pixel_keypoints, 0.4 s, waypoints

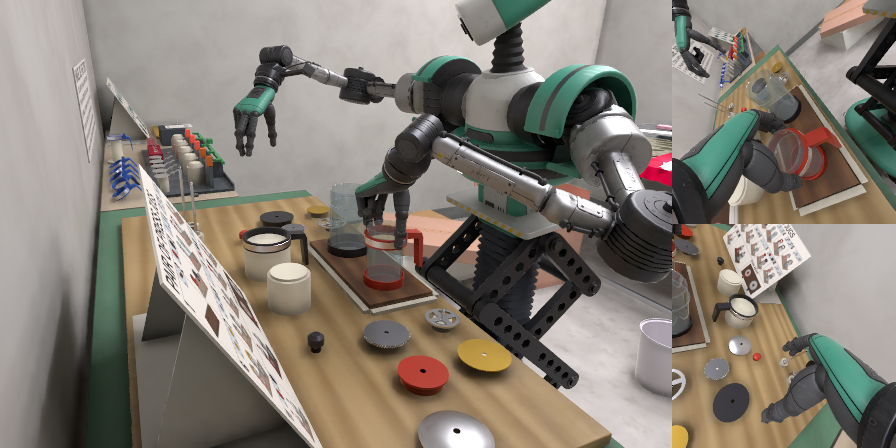R -179 -184 1143, -1 93 36, -45 32 -84, 96, tips 15 -9 124, 24 103 125, 6 103 125, -10 41 66, -21 39 60. L 92 18 889, -1 93 35, 43 32 -84, 70, tips 14 -4 124, 24 -89 125, 6 -90 125, -10 -42 56, -22 -42 51. Base. Camera 466, 1 -93 -36

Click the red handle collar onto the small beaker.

R420305499436376499408390499t500499500i500501500m500500500r500500500l500500500 L551429504560534511539513497t503454490i498523498m500521497r500501500l501501501 B500500500
